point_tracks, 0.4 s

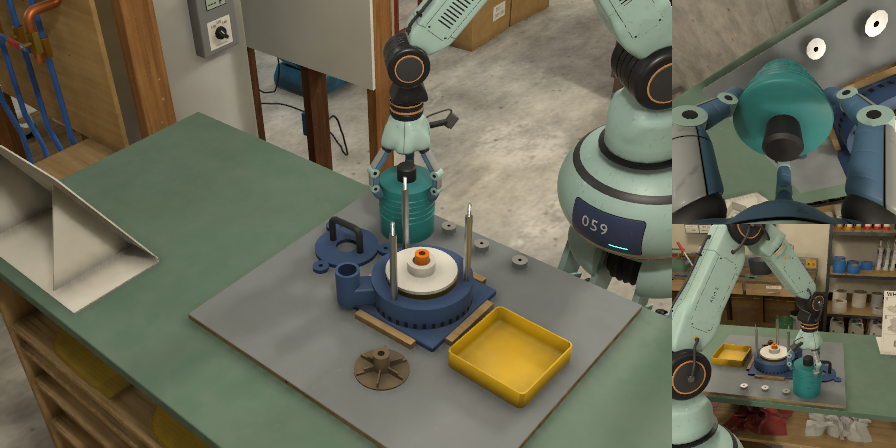R 132 -73 1509, 5 81 58, -17 58 -79, 95, tips 0 -57 147, 48 27 146, -47 27 146. Camera 1802, -6 -81 -58
0: (405.5, 127.3, 1.439)
1: (408.6, 167.6, 1.555)
2: (402.6, 201.1, 1.463)
3: (0.000, -0.057, 0.147)
4: (0.048, 0.027, 0.146)
5: (-0.047, 0.027, 0.146)

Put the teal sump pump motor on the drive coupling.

0: (404.8, 99.5, 1.407)
1: (407.6, 144.6, 1.517)
2: (402.3, 173.2, 1.437)
3: (0.000, -0.014, 0.136)
4: (-0.008, -0.005, 0.119)
5: (0.009, -0.005, 0.118)
